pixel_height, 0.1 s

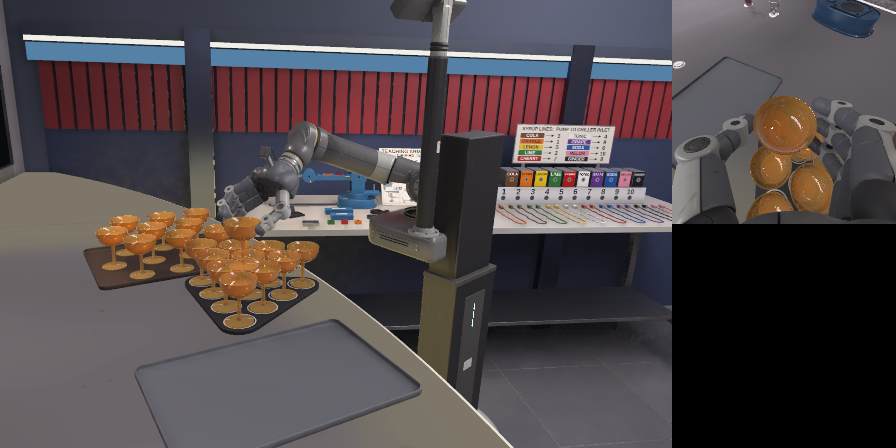R -190 350 1161, -46 58 -68, -83 0 56, 78, tips 0 -50 176, 30 45 178, 0 51 178, -30 44 177. Base. Camera 575, 1 29 96, 100 -3 0

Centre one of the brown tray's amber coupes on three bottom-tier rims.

R244225218499500500485t500502500i500500500m500495499r500500500 B500500500
